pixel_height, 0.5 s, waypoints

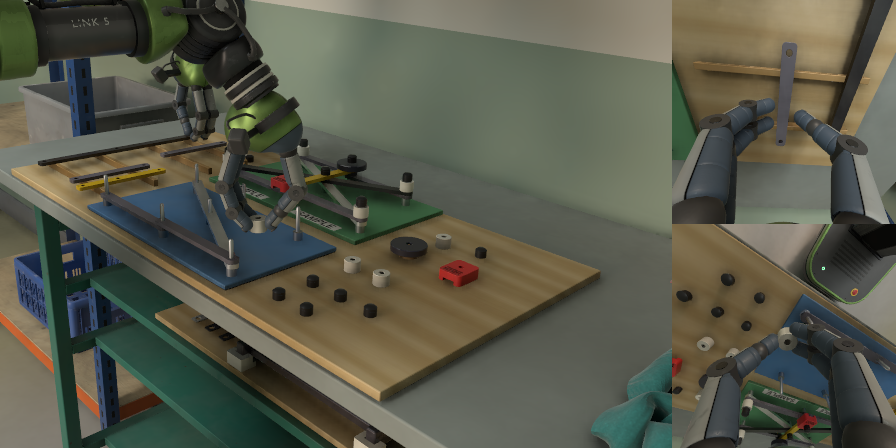R -78 328 840, -2 100 1, -98 -3 18, 10, tips 0 -13 145, 12 15 147, -12 15 146. L -256 365 1373, 0 100 1, -69 -1 73, 21, tips 0 20 146, 12 -18 146, -12 -18 147. Base. Camera 429, 1 37 93, 100 -4 0

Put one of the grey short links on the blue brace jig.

R232220091501496502490t500512495i500490496m500490496 L193129064500500500499t500500500i500500500m500500500 B500500500
